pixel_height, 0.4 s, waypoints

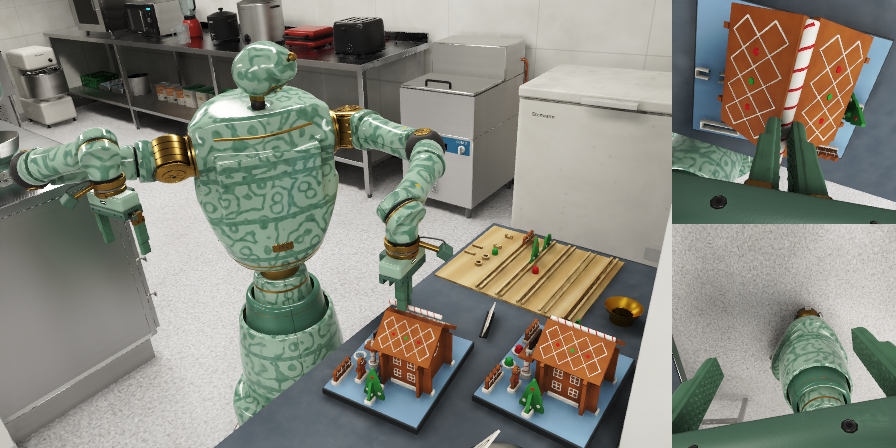R -501 549 1032, 0 100 0, -84 0 54, 110. L 80 681 927, 0 100 0, -56 0 -83, 8. Base. Camera 871, -4 47 88, 100 9 0

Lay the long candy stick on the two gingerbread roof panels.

R126241322 L403304184500501499498 B500500500
